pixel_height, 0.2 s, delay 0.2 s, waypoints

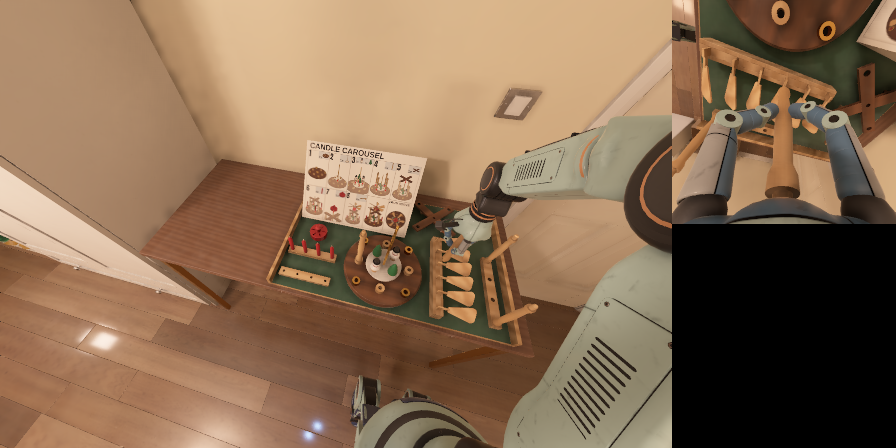R 351 568 338, 1 100 -1, 40 0 91, 13, tips 0 -15 146, 13 7 146, -13 7 146. Base. Camera 743, 0 81 59, 100 0 0

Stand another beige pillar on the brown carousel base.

R420231176501500501487t500509496i488493493m513493493 B500500500
